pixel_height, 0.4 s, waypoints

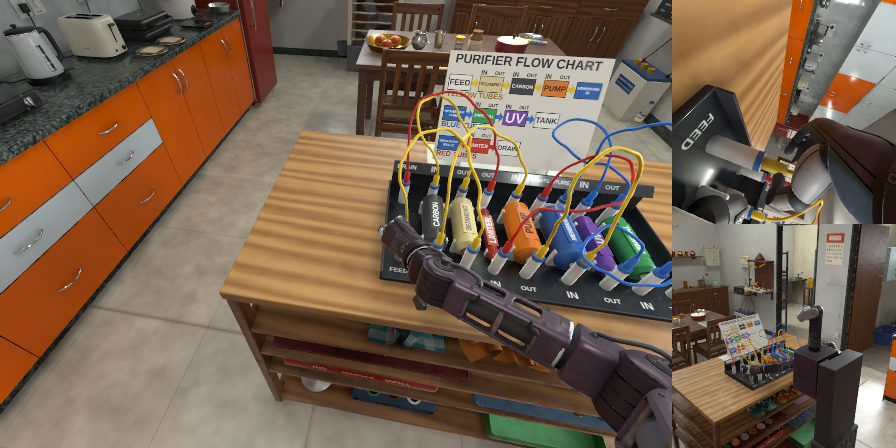R 149 502 463, 41 45 79, -86 -9 50, 16, tips 14 19 91, 14 59 91, 5 37 63, -8 34 54, -19 34 49. Base. Head 10 46. Camera 607, 0 72 70, 100 0 0

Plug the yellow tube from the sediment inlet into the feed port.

R397232152500500500499t500499500i500501500m500500500r500500501l500500500 B500500500
